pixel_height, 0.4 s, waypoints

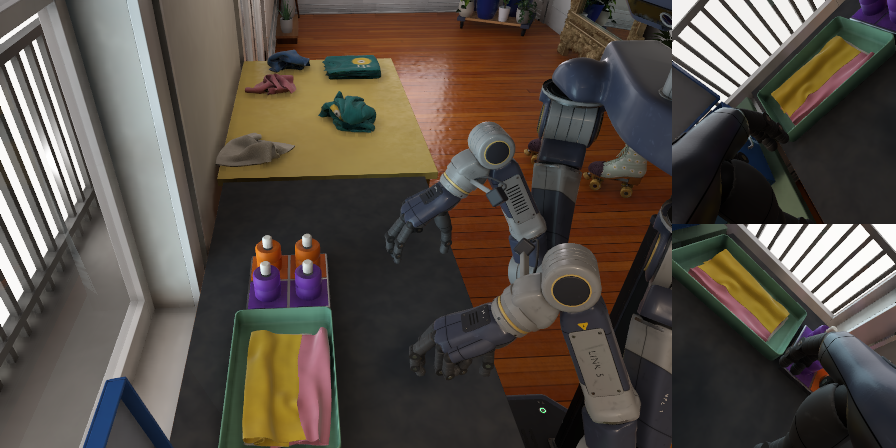R 162 646 779, 0 100 0, -98 0 -20, 80, tips 15 -1 124, 24 95 126, 6 95 126, -10 41 66, -22 39 60. L 176 647 509, 0 100 1, 100 0 -9, 79, tips 15 0 124, 24 -94 125, 6 -94 125, -10 -40 66, -21 -39 60. Base. Camera 848, 0 60 80, 100 0 0

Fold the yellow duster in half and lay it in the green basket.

done
